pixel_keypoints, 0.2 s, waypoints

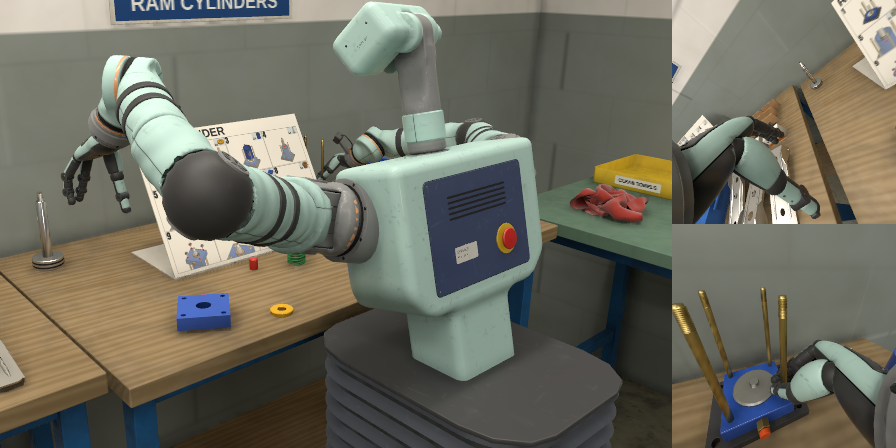R -42 -122 1908, -72 67 21, -2 -33 94, 0, tips 13 35 104, 18 45 106, 3 50 105. L -345 -33 1041, -1 94 33, 87 17 -46, 81, tips 13 10 103, 18 -89 104, 3 -90 105. Base. Camera 576, 1 -94 -33

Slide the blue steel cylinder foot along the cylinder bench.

R517387493t503523488i497478490m500490496 L257344500291473500241457500 B500500500
